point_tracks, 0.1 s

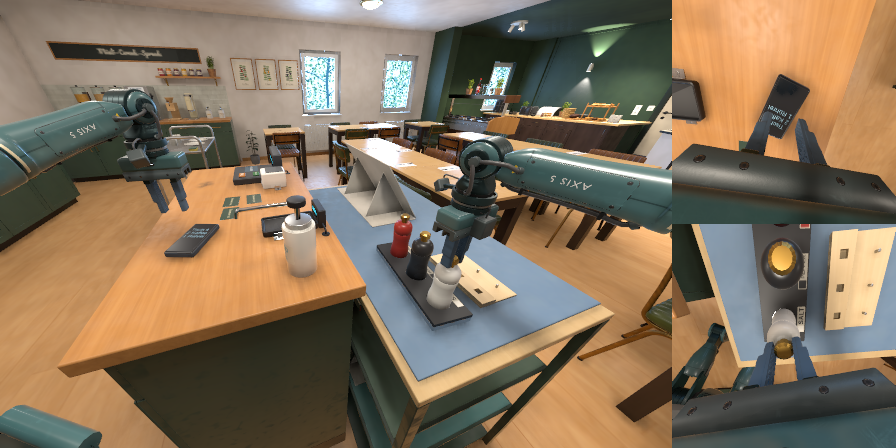R 243 72 468, 1 86 50, 89 -23 39, 24. L -386 -42 534, 1 86 51, -98 11 -17, 34. Base. Camera 1309, 0 -86 -51
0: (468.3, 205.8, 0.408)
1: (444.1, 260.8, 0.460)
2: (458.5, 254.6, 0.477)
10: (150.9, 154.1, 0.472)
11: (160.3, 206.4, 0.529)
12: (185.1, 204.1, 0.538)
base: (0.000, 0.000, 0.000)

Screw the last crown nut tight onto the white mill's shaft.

0: (468.5, 206.0, 0.407)
1: (447.1, 257.7, 0.468)
2: (456.7, 257.6, 0.468)
10: (150.9, 154.0, 0.472)
11: (160.2, 206.3, 0.529)
12: (185.1, 204.1, 0.538)
